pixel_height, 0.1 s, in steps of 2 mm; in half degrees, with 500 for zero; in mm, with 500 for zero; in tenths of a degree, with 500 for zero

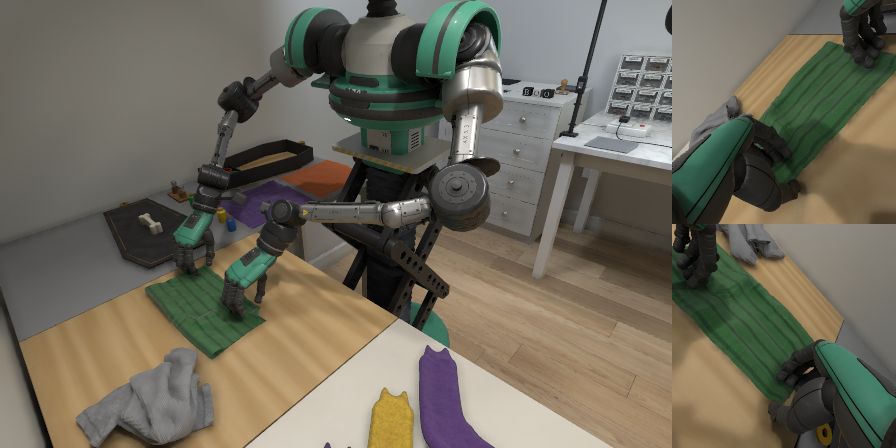R -360 555 785, 0 100 0, -52 0 -85, 27, tips 15 27 124, 21 69 125, 4 69 125, -13 67 122, -27 69 109. L -218 554 644, -5 100 -3, 87 6 49, 29, tips 15 -25 124, 21 -68 125, 4 -70 125, -12 -68 122, -28 -69 110. Base. Camera 1330, -2 50 87, 100 5 0

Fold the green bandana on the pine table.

R202265386500500500480t501514496i500492498m500497499r500497500l500497500 L247301387500500500478t502482496i500507498m500504499r500503500l500502500 B500500500
